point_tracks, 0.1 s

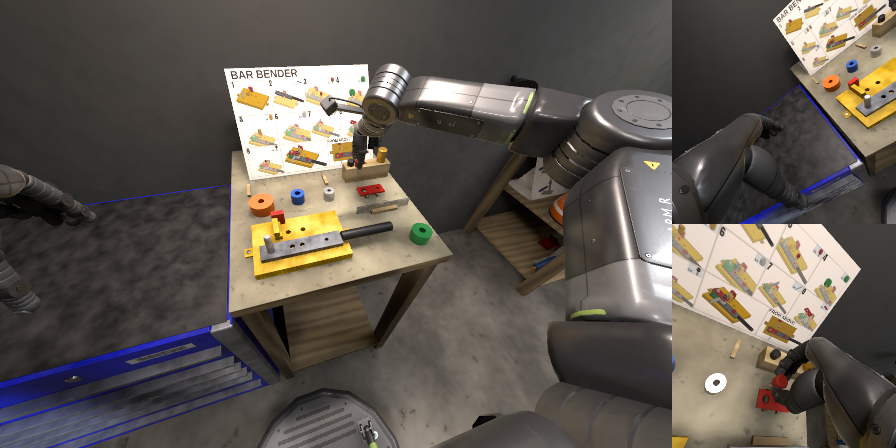R 62 -171 606, -4 67 74, -3 -74 67, 15, tips 15 30 124, 23 60 125, 6 60 125, -10 43 56, -22 42 51. L -307 31 246, -3 68 74, 29 71 -64, 96, tips 15 13 123, 21 -106 124, 4 -106 125, -12 -107 121, -28 -103 103. Base. Head -17 40. Camera 434, 4 -68 -73
0: (364.3, 113.9, 0.517)
1: (358.8, 163.4, 0.594)
2: (357.5, 156.3, 0.618)
3: (0.015, 0.030, 0.124)
4: (0.023, 0.060, 0.125)
5: (0.006, 0.060, 0.125)
6: (-0.010, 0.043, 0.056)
7: (-0.022, 0.042, 0.051)
10: (-95.3, 152.0, 0.158)
11: (24.2, 300.6, 0.209)
12: (78.9, 215.1, 0.283)
13: (0.015, 0.013, 0.123)
14: (0.021, -0.106, 0.124)
15: (0.004, -0.106, 0.125)
16: (-0.012, -0.107, 0.121)
17: (-0.028, -0.103, 0.103)
base: (0.000, 0.000, 0.000)
head: (-0.300, 0.700)

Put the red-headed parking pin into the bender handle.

0: (357.6, 123.0, 0.486)
1: (352.5, 172.4, 0.567)
2: (351.8, 167.9, 0.581)
3: (0.016, 0.040, 0.122)
4: (0.022, 0.055, 0.123)
5: (0.006, 0.055, 0.124)
6: (-0.011, 0.043, 0.055)
10: (-95.2, 151.9, 0.158)
11: (24.6, 300.2, 0.209)
12: (78.9, 214.7, 0.283)
16: (-0.012, -0.106, 0.122)
17: (-0.028, -0.104, 0.102)
